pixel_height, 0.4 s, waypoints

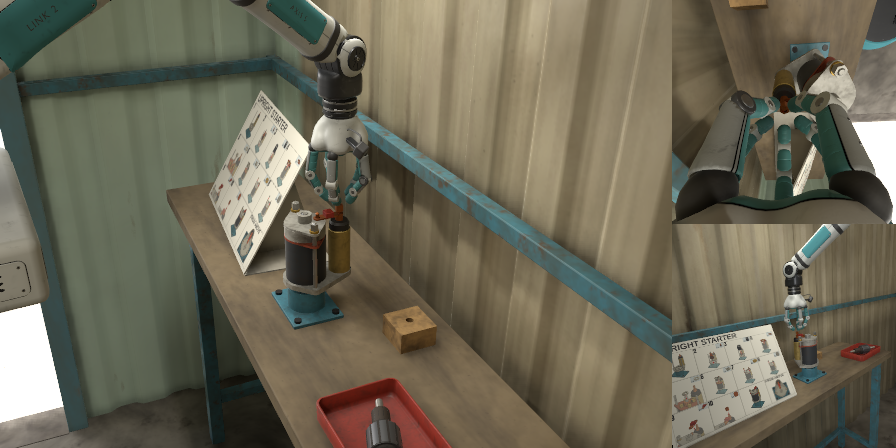R 7 530 1166, 0 100 0, -83 0 55, 27, tips 0 -22 147, 20 -7 146, 13 17 146, -12 18 147, -21 -6 147. Camera 757, 0 45 89, 100 0 0

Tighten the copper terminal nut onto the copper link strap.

R338195222500453499499i501500500m500500500r500500500l500500500
